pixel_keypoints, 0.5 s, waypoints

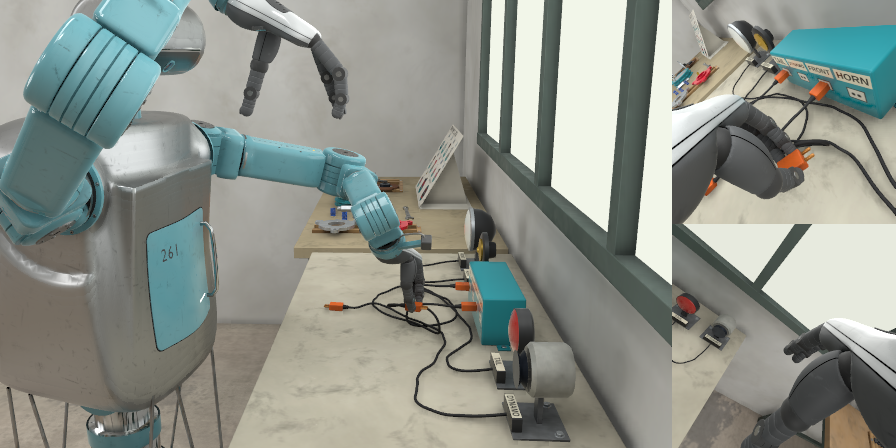R -54 -144 814, 2 97 24, 97 4 -22, 96, tips 15 -12 123, 21 106 124, 4 106 125. L 148 149 1264, 15 97 20, -35 24 -90, 15, tips 15 -33 124, 21 -62 125, 4 -63 125. Base. Camera 533, -2 -97 -24

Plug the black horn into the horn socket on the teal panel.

R452171501411324500500324501 L576531510584622518583617508t502479493i499514495m500507497 B500500500
